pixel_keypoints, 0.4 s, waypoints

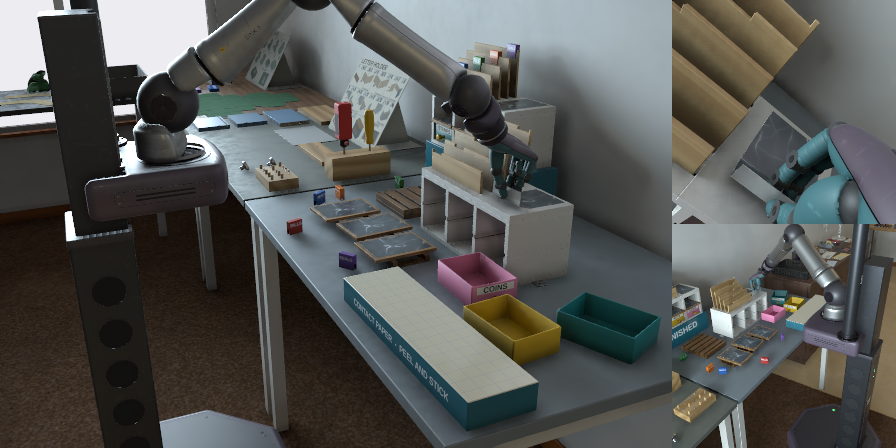R 343 -65 1379, 3 93 37, 91 -18 38, 0, tips 15 40 124, 24 51 125, 7 50 125, -10 43 56, -22 42 51. Base. Camera 630, -3 -93 -36

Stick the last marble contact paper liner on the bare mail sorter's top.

R673369502t501511496i499496498m499493496r500500500l501500500 B500500500
